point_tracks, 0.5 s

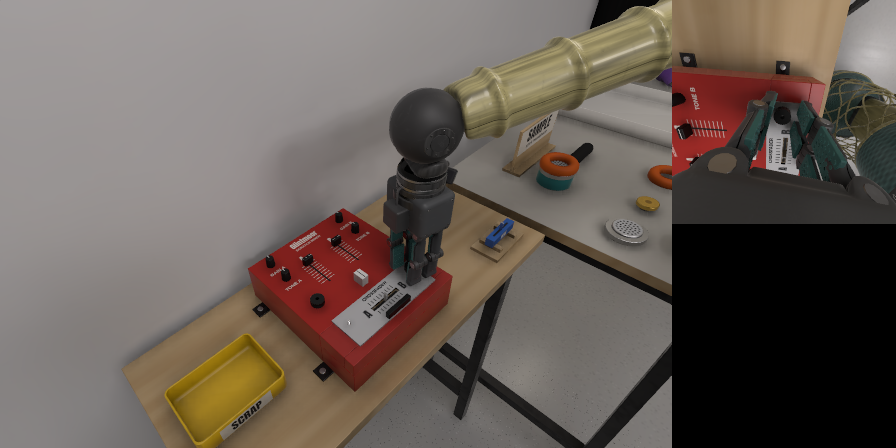R 119 59 636, 6 75 66, 51 54 -67, 30. Camera 564, -6 -75 -65
0: (418.0, 199.6, 0.557)
1: (402.2, 251.4, 0.652)
2: (422.5, 270.8, 0.619)

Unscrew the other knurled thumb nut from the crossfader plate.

0: (417.3, 198.9, 0.558)
1: (417.8, 250.3, 0.652)
2: (405.0, 270.8, 0.621)
